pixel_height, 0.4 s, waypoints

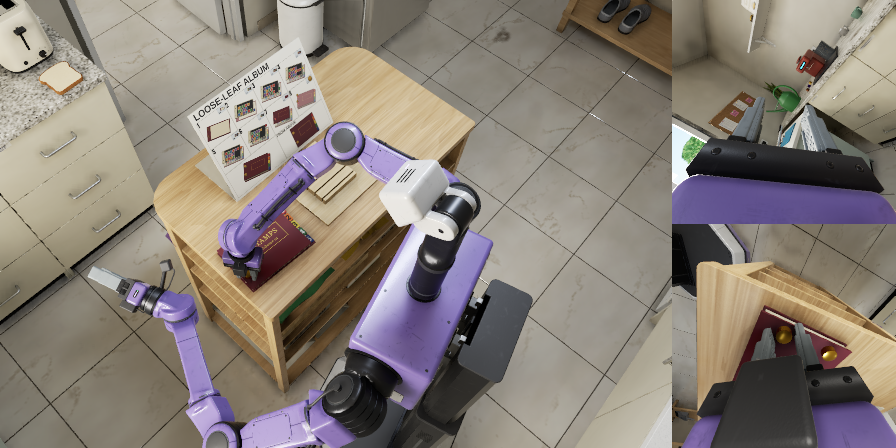R -192 1413 653, 0 100 0, -99 0 15, 31. L -513 1242 566, -91 -20 38, -5 93 37, 52. Base. Camera 1453, 3 87 50, 100 -3 0

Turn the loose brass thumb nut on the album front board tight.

R247272040500379501500 L099273211500500500499 B500500500
